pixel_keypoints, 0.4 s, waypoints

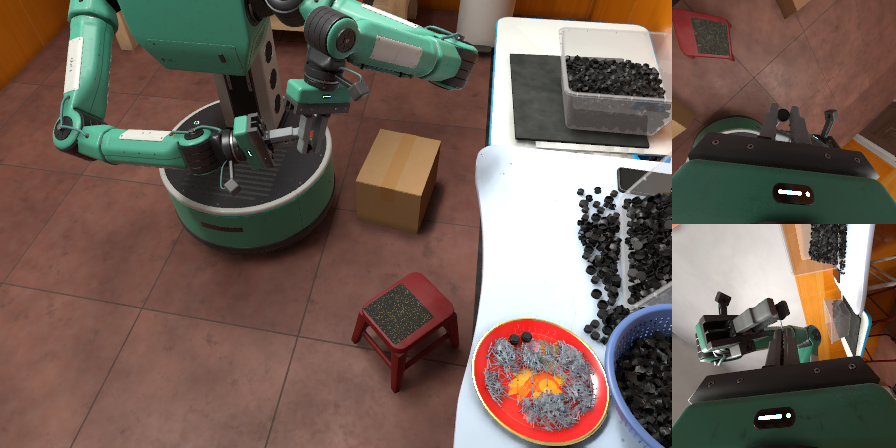R -64 -173 1012, 98 -15 -14, 20 53 83, 2. L -50 -147 984, -20 82 53, -83 14 -54, 18. Camera 920, -6 -63 -77

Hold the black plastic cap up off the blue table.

R407382499465359497469374501 L484290500468383505477381495
